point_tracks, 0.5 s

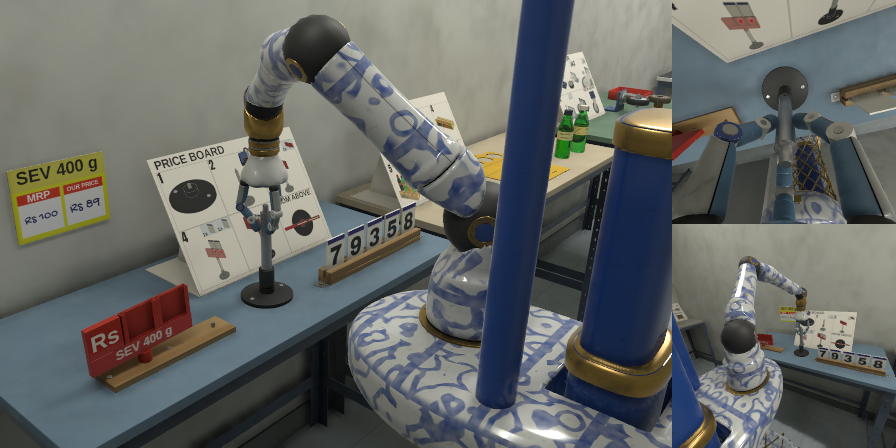R -142 2 1344, -3 93 37, 100 0 6, 19, tips 0 -16 147, 16 9 147, -15 9 146. Base. Camera 664, 2 -93 -37
0: (263.4, 166.3, 1.299)
1: (254.3, 223.7, 1.343)
2: (273.8, 223.8, 1.345)
3: (0.000, -0.016, 0.147)
4: (0.016, 0.009, 0.147)
5: (-0.015, 0.009, 0.146)
base: (0.000, 0.000, 0.000)

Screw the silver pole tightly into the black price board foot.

0: (263.6, 166.5, 1.300)
1: (252.4, 226.1, 1.332)
2: (276.0, 222.0, 1.356)
3: (0.000, -0.023, 0.147)
4: (0.021, 0.012, 0.147)
5: (-0.021, 0.012, 0.146)
